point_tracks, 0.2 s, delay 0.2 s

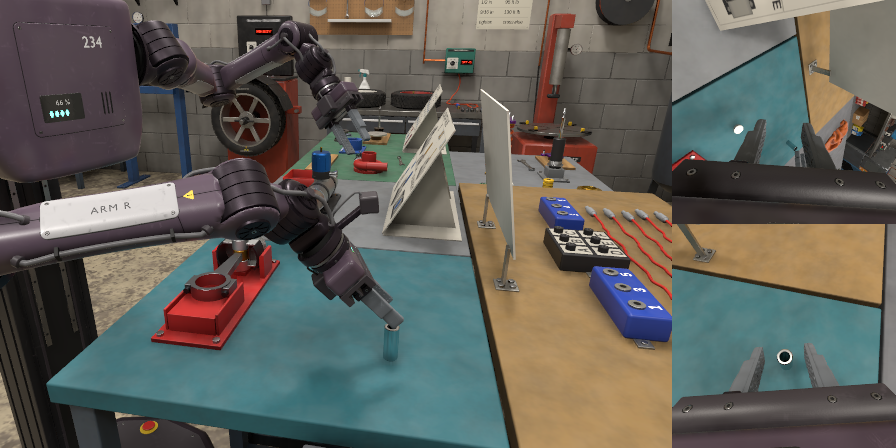R 74 120 679, 66 65 36, 16 35 -92, 47. L 45 -177 1025, 46 87 -19, 63 -47 -62, 41. Base. Camera 438, 1 -94 -35
0: (331.1, 254.2, 0.635)
1: (380.8, 295.5, 0.709)
2: (393.1, 319.2, 0.648)
10: (330.7, 96.4, 1.048)
11: (365.3, 133.4, 1.007)
12: (346.7, 149.5, 1.044)
base: (0.000, 0.000, 0.000)

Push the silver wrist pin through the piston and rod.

0: (335.8, 272.3, 0.645)
1: (385.3, 313.2, 0.714)
2: (395.5, 333.0, 0.665)
10: (330.7, 96.5, 1.048)
11: (365.3, 133.4, 1.007)
12: (346.8, 149.6, 1.044)
